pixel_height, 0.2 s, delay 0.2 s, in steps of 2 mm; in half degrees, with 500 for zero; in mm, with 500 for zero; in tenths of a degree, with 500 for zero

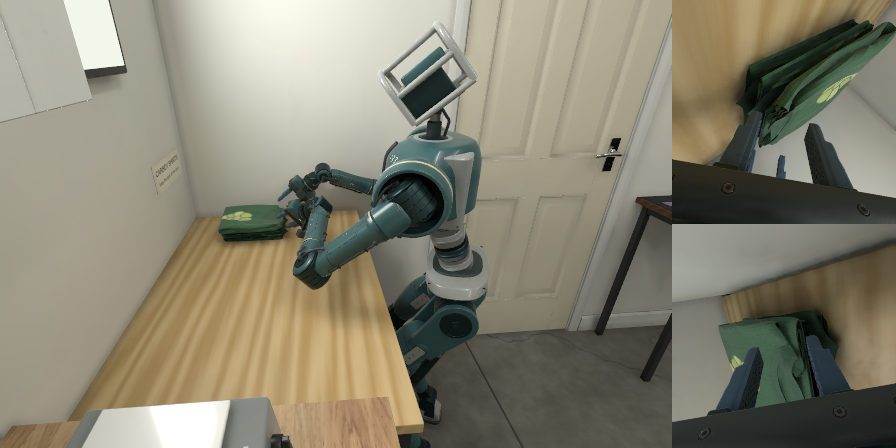R -217 578 1383, -77 64 9, 64 76 10, 44. L -196 578 1216, -67 49 56, -64 -76 -10, 44. Base. Camera 1458, -1 44 90, 100 2 0

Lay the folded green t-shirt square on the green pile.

R289202440500500500500 L289220440 B500500500
